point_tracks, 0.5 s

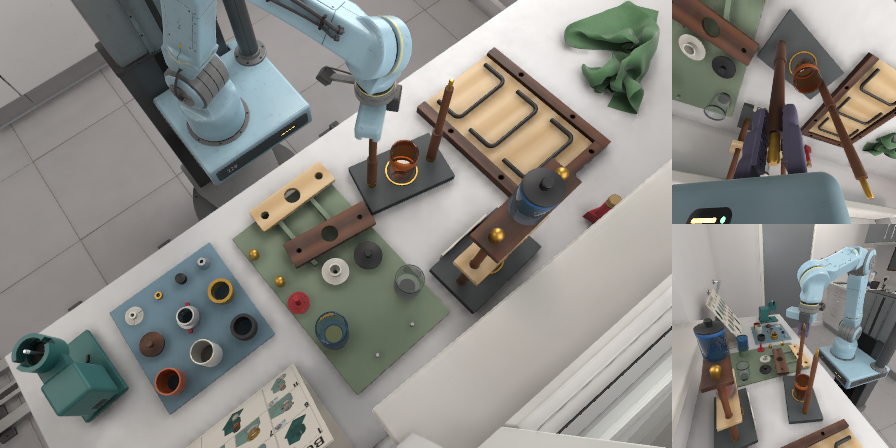R 70 -189 898, 5 35 93, 20 -92 34, 15. Base. Camera 1055, -5 -35 -93
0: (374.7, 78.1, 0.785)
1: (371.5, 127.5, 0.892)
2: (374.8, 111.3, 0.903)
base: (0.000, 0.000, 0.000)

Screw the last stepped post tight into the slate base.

0: (378.5, 81.6, 0.786)
1: (371.4, 124.2, 0.897)
2: (381.6, 120.6, 0.899)
